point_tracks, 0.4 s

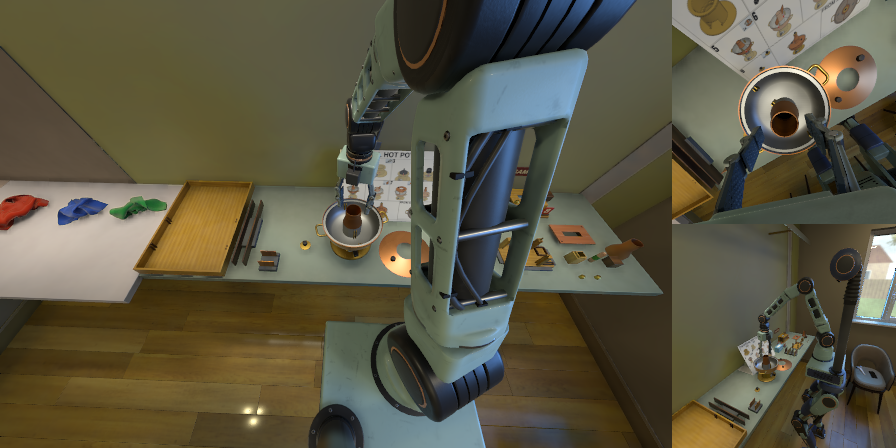R 55 -60 687, 0 58 82, 94 28 -19, 73. Base. Camera 1493, 0 -58 -81
0: (356.1, 173.7, 0.589)
1: (338.7, 199.3, 0.696)
2: (367.6, 207.4, 0.678)
base: (0.000, 0.000, 0.000)

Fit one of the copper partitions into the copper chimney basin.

0: (347.2, 168.4, 0.578)
1: (337.8, 198.1, 0.679)
2: (352.6, 200.3, 0.674)
